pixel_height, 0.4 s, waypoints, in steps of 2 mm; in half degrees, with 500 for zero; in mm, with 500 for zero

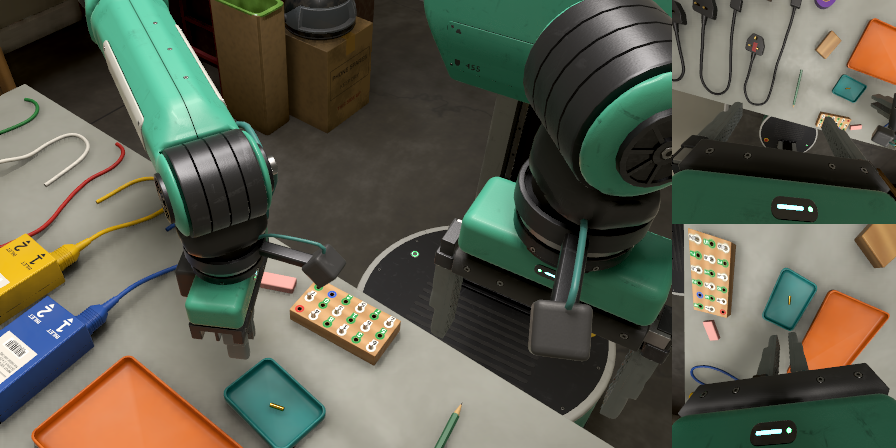R -90 552 391, 1 100 1, -14 1 -99, 14. L 131 380 257, 0 100 0, -85 0 52, 110. Camera 1457, 1 71 71, 100 -1 0

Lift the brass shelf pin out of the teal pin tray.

R259376432499525500500 L525353539
